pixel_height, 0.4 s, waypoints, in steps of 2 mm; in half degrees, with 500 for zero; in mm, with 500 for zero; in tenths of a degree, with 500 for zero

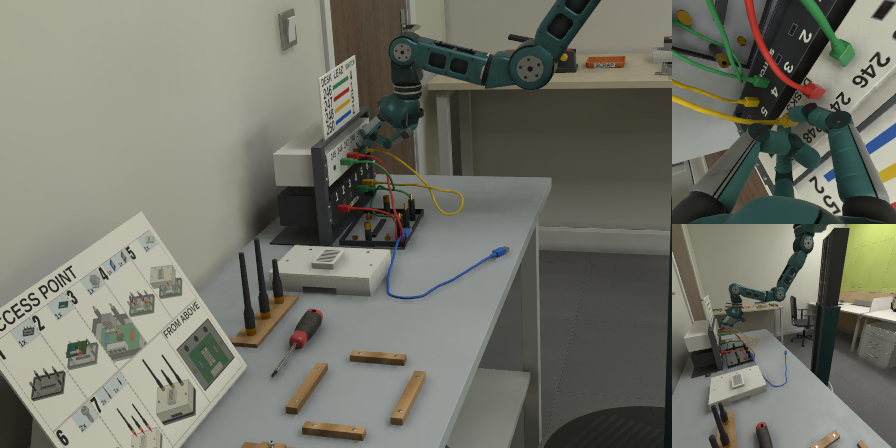R 20 601 2130, -63 75 21, -70 -67 25, 23, tips 0 29 106, 12 7 149, -13 7 150. Base. Camera 1556, -3 34 94, 100 8 0

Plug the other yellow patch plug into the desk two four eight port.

R361149478499504498485t500500501i483490489m518490489 B500500500
